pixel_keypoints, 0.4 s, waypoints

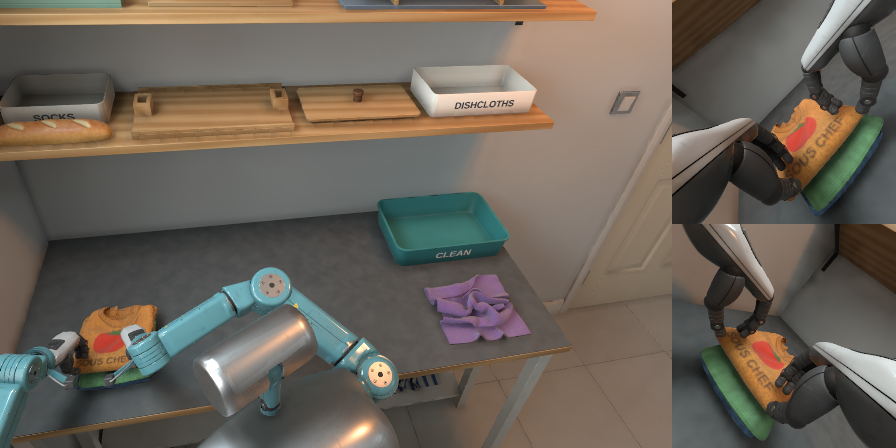R -483 319 1215, -21 65 73, -48 -72 50, 22, tips 15 29 124, 21 65 125, 4 65 125. L -608 327 1193, -3 63 78, 0 78 -63, 22, tips 15 -28 124, 21 -65 125, 4 -65 126. Base. Camera 1950, 7 -76 -64

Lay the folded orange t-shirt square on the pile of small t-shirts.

R298676513304719514299693515t500500500i500499500m500500500 L226687513244730515249700516t500500500i500499500m500500500 B500500500
